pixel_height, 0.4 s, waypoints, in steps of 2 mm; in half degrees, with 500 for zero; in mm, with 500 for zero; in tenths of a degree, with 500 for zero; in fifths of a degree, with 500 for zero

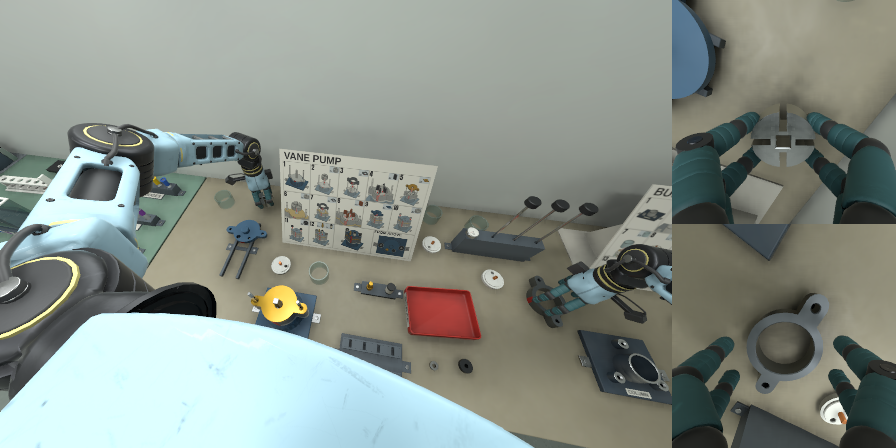R 596 614 164, 0 100 0, -90 0 -44, 91, tips 19 -54 131, 19 54 131, -19 53 131, -19 -54 131. L -254 623 515, 0 100 0, -27 0 96, 41, tips 19 28 130, 19 -30 131, -19 -27 131, -19 26 130. Base. Head 21 57. Camera 1445, 0 84 54, 100 0 0

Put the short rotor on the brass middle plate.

R556296416500500500501t500500500i500500500m500501501r500500500 L252209462500512500485t499466484i500550469m500549469r500453469 B500500500
